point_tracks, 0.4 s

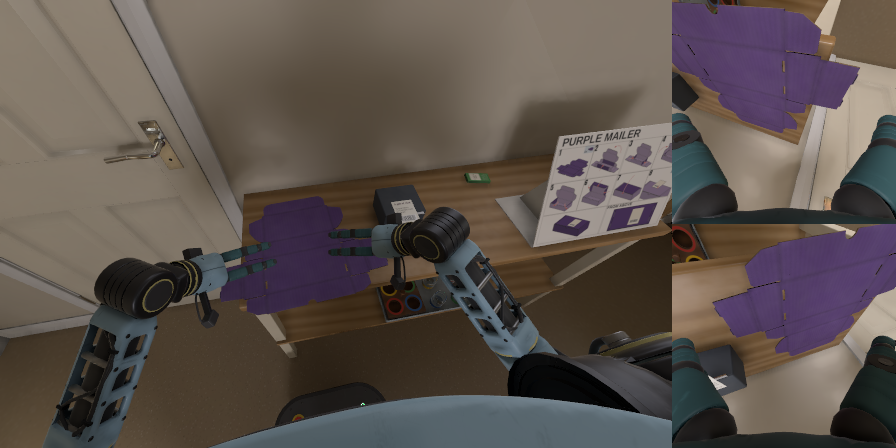R 73 49 594, -39 15 91, -92 -6 -38, 112, tips 19 -92 115, 19 91 116, -19 91 116, -19 -91 116. L -222 97 558, 19 5 98, -92 36 16, 112, tips 19 94 113, 19 -94 113, -19 -94 113, -19 94 113. Base. Head -12 53. Camera 1424, 0 -60 -80
0: (398.0, 239.5, 0.484)
1: (390.0, 244.8, 0.619)
2: (340.5, 243.3, 0.568)
3: (0.019, -0.092, 0.115)
4: (0.019, 0.091, 0.116)
5: (-0.019, 0.091, 0.116)
6: (-0.019, -0.091, 0.116)
10: (193.0, 275.3, 0.440)
11: (208.0, 276.8, 0.568)
12: (259.7, 257.1, 0.547)
13: (0.019, 0.094, 0.113)
14: (0.019, -0.094, 0.113)
15: (-0.019, -0.094, 0.113)
16: (-0.019, 0.094, 0.113)
base: (0.000, 0.000, 0.000)
head: (-0.201, 0.921)

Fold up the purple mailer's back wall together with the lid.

0: (385.5, 243.7, 0.488)
1: (382.5, 247.0, 0.622)
2: (331.8, 247.3, 0.575)
3: (0.019, -0.094, 0.113)
4: (0.019, 0.094, 0.113)
5: (-0.019, 0.094, 0.113)
6: (-0.019, -0.094, 0.113)
10: (185.4, 273.3, 0.447)
11: (208.8, 274.4, 0.578)
12: (255.2, 252.2, 0.545)
13: (0.019, 0.088, 0.118)
14: (0.019, -0.088, 0.118)
15: (-0.019, -0.087, 0.118)
16: (-0.019, 0.088, 0.118)
